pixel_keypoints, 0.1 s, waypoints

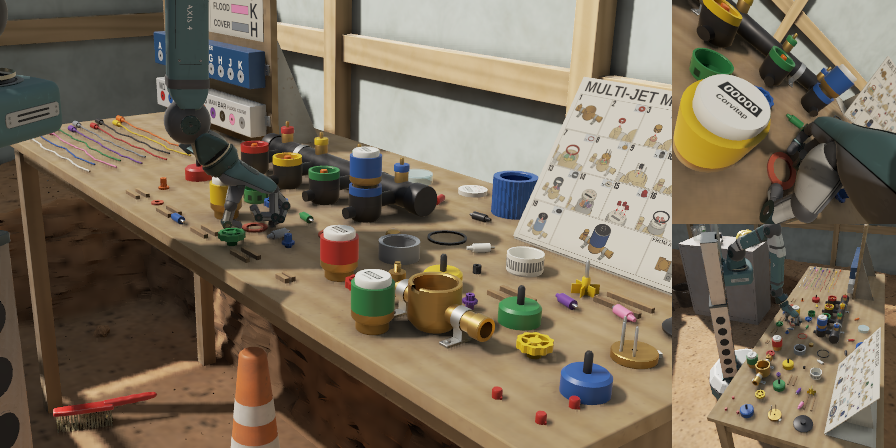R -142 12 1555, -1 95 32, 95 -9 29, 30, tips 16 16 107, 16 78 107, 6 44 74. Base. Camera 504, 1 -95 -32

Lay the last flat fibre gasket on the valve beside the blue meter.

R418412500407511501431507500t500505499i500495500m500500500 B500500500
